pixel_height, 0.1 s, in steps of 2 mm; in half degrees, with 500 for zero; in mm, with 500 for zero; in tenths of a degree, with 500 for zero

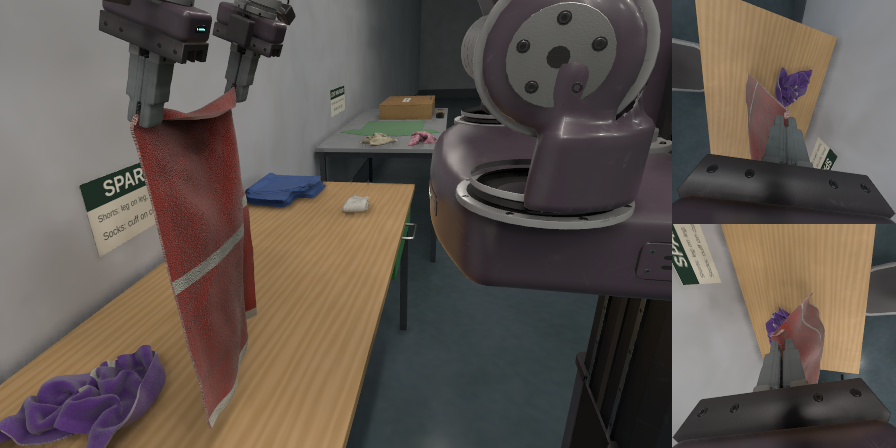R -165 56 724, -37 93 9, 90 38 -22, 7. L -218 56 493, -36 93 10, -90 -38 23, 4. Base. Camera 1401, -2 38 93, 100 5 0

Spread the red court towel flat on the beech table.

R235085677500500500501 L143103677500500500498 B500500500
